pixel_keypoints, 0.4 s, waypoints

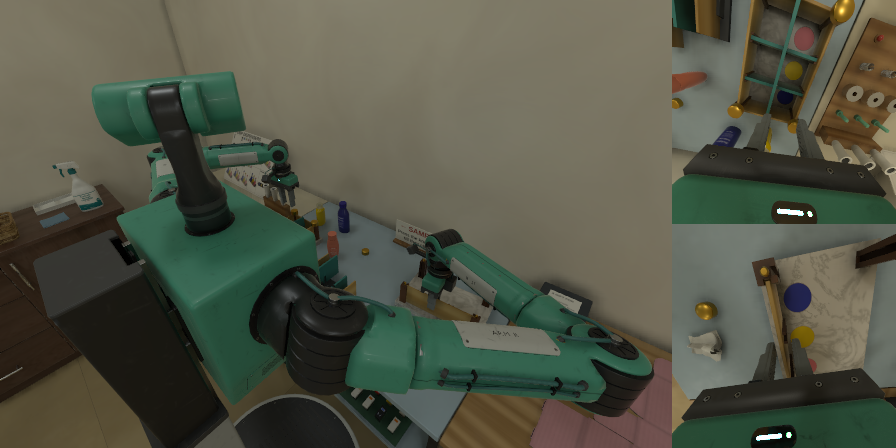R 283 224 884, 6 82 56, 63 -47 62, 24. L -188 -88 1202, 8 81 58, -78 -31 55, 38. Base. Camera 772, -6 -82 -56

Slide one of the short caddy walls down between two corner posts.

R592551481585607480589592484 L446424500 B500500500
